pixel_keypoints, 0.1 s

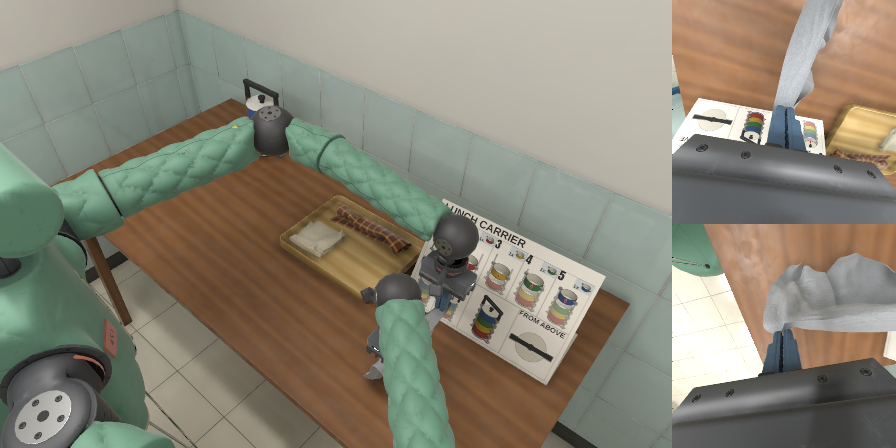R 113 284 1102, 0 73 68, 67 -51 54, 2. L 235 178 1182, 0 73 68, -75 -45 49, 2. Base. Camera 1931, -1 -74 -68

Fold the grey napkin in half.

R560647473552707473560693476 L617559482604609485615619482
